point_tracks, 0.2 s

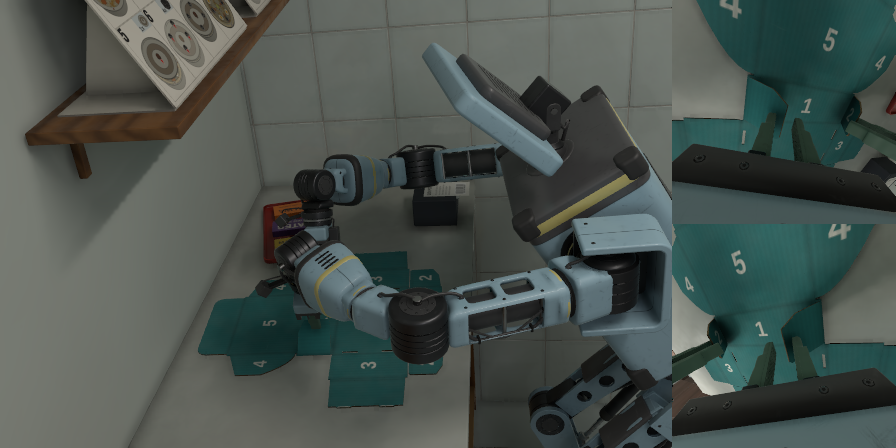R -29 120 1811, 8 99 15, 12 -15 98, 25. L -42 192 1687, 14 64 75, 4 -76 65, 24. Base. Camera 1862, -11 -87 -48
0: (317.0, 223.9, 1.794)
1: (320.4, 279.5, 1.789)
2: (323.1, 275.0, 1.833)
10: (305.4, 281.6, 1.597)
11: (315.4, 307.2, 1.701)
12: (314.3, 324.9, 1.673)
base: (0.000, 0.000, 0.000)

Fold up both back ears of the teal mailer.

0: (318.8, 237.8, 1.808)
1: (321.1, 292.9, 1.786)
2: (324.0, 291.0, 1.830)
10: (308.0, 295.5, 1.616)
11: (317.7, 312.0, 1.728)
12: (317.1, 331.0, 1.705)
